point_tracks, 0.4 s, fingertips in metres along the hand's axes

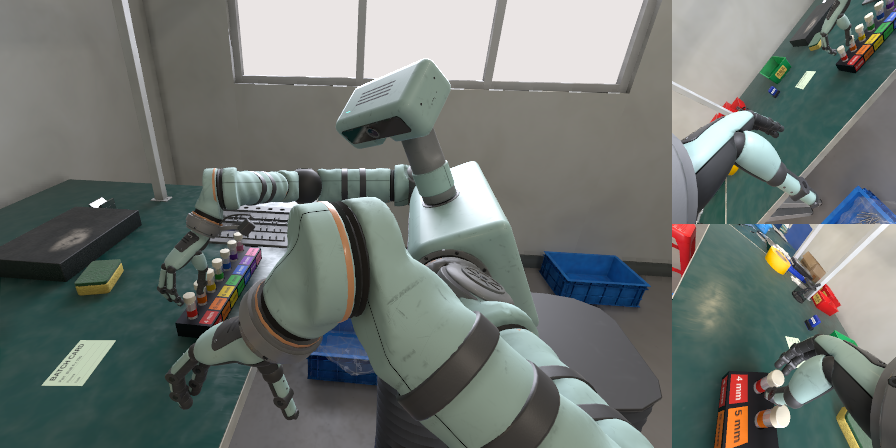R -269 128 667, 0 92 40, -72 28 -63, 27, tips 12 19 105, 20 59 106, 5 59 105. L -91 166 343, -1 90 44, 98 10 -17, 81, tips 13 10 103, 18 -89 104, 3 -90 105. Base. Camera 494, 1 -90 -44
0: (176.7, 233.4, 0.619)
1: (200.5, 287.7, 0.682)
2: (175.3, 298.0, 0.652)
3 thumb: (0.012, 0.019, 0.105)
4 index: (0.020, 0.059, 0.106)
5 middle: (0.005, 0.059, 0.105)
10: (222.3, 295.8, 0.290)
11: (289.3, 408.7, 0.334)
12: (189.4, 389.5, 0.351)
13 thumb: (0.013, 0.010, 0.103)
14 index: (0.018, -0.089, 0.104)
15 middle: (0.003, -0.090, 0.105)
base: (0.000, 0.000, 0.000)

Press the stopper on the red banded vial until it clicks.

0: (175.4, 228.0, 0.614)
1: (199.6, 283.1, 0.677)
2: (173.9, 293.3, 0.647)
4 index: (0.020, 0.060, 0.106)
10: (222.2, 295.9, 0.290)
11: (289.2, 408.8, 0.334)
12: (189.3, 389.6, 0.351)
